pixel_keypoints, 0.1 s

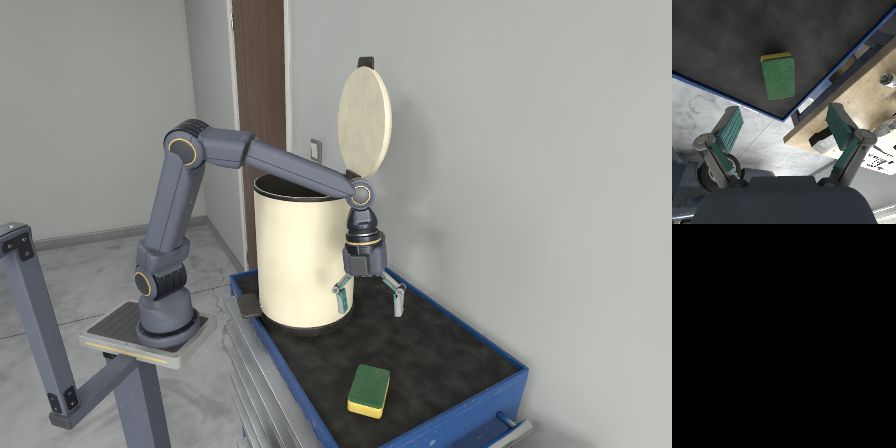R 65 167 715, 11 97 21, 94 -3 -35, 96. Camera 589, 3 -93 -38

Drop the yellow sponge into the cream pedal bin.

R530571520503658504562667511
